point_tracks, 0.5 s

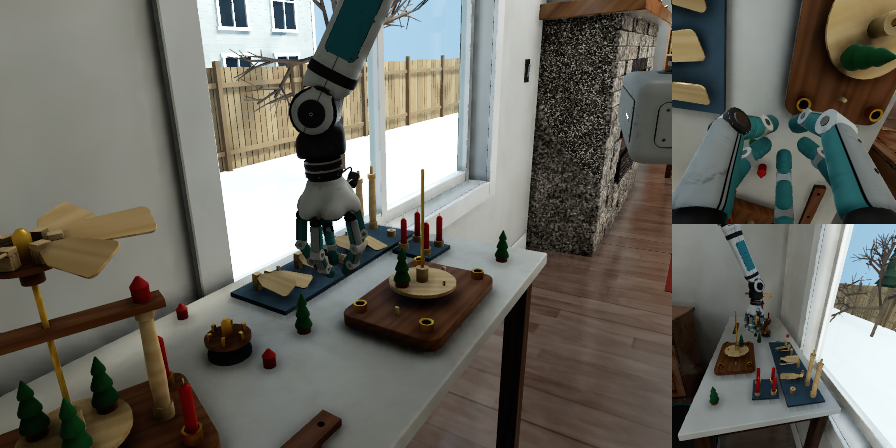R 0 66 788, 12 94 33, 17 31 -94, 31, tips 0 -23 147, 21 -7 146, 14 19 147, -14 19 146, -21 -7 146. Base. Camera 423, -5 -95 -31
0: (326.1, 193.6, 0.748)
1: (332.4, 256.5, 0.811)
2: (337.4, 268.3, 0.764)
3: (0.000, -0.023, 0.147)
4: (0.021, -0.007, 0.146)
5: (0.014, 0.019, 0.147)
6: (-0.014, 0.019, 0.146)
7: (-0.021, -0.007, 0.146)
base: (0.000, 0.000, 0.000)

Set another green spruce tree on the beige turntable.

0: (293.6, 207.3, 0.738)
1: (302.3, 270.7, 0.799)
2: (296.2, 283.8, 0.752)
3: (0.000, -0.023, 0.146)
5: (0.015, 0.020, 0.146)
6: (-0.013, 0.018, 0.146)
7: (-0.022, -0.007, 0.146)
